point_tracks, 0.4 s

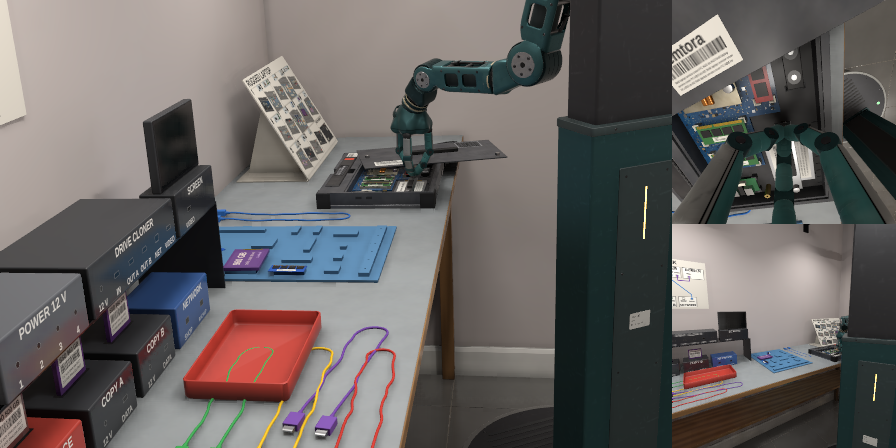R 184 -130 2115, 6 94 32, 63 21 -75, 0, tips 0 -7 153, 6 3 152, -5 3 151. Base. Camera 602, -6 -95 -31
0: (410.5, 119.1, 2.076)
1: (409.3, 167.7, 2.122)
2: (415.1, 169.1, 2.107)
3: (0.000, -0.007, 0.153)
4: (0.006, 0.003, 0.152)
5: (-0.005, 0.003, 0.151)
base: (0.000, 0.000, 0.000)

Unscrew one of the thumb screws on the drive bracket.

0: (410.3, 118.5, 2.076)
1: (408.4, 166.7, 2.127)
2: (416.2, 169.3, 2.100)
3: (0.000, 0.010, 0.142)
4: (-0.014, -0.009, 0.138)
5: (0.015, -0.009, 0.137)
